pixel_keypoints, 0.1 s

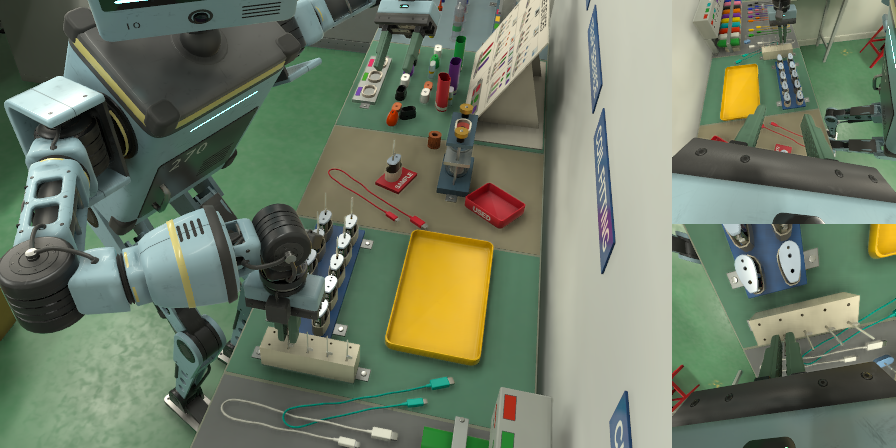R -75 171 1053, 0 74 68, 97 16 -18, 7. L 108 -300 1258, -29 95 -13, -84 -19 51, 50. Base. Camera 1720, 0 -74 -67

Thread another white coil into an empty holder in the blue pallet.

R448584501446659500458663502 L573175500 B500500500
